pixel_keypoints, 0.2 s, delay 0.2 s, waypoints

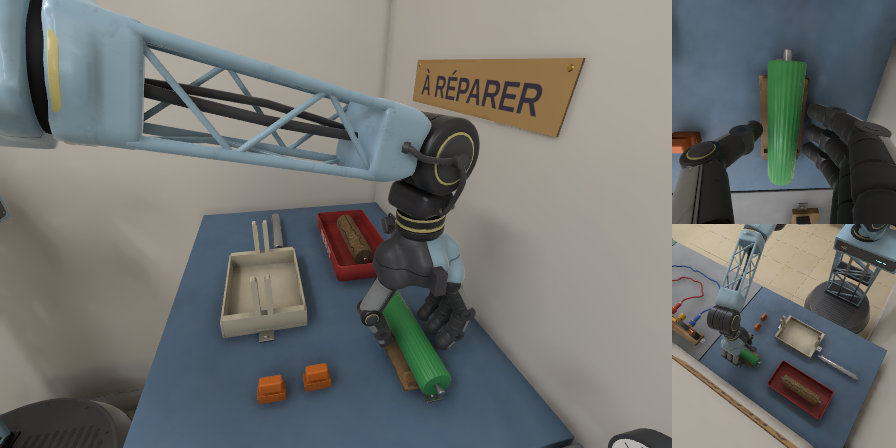R 115 161 476, 5 88 48, 97 -15 17, 57, tips 0 -41 176, 30 39 178, 0 39 178, -30 39 178. Camera 405, 2 -89 -46

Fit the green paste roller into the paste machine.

R578560500554661503590648497t500508500i500491500m500491500r500492500
